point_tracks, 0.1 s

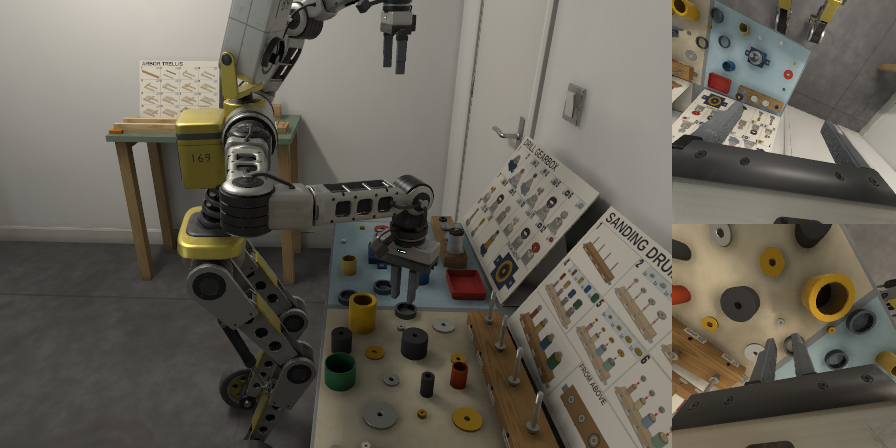R 132 137 956, -1 90 44, -84 -24 48, 22. L 139 -382 1180, 0 90 43, -15 -42 89, 110. Base. Camera 613, 0 -90 -43
0: (406.9, 238.5, 0.904)
1: (412.3, 296.3, 0.946)
2: (392.7, 289.7, 0.966)
10: (395.3, 10.2, 1.128)
11: (386.0, 61.0, 1.238)
12: (399.6, 68.3, 1.122)
base: (0.000, 0.000, 0.000)

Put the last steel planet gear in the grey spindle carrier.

0: (407.0, 246.5, 0.904)
1: (412.5, 304.0, 0.946)
2: (393.0, 297.3, 0.966)
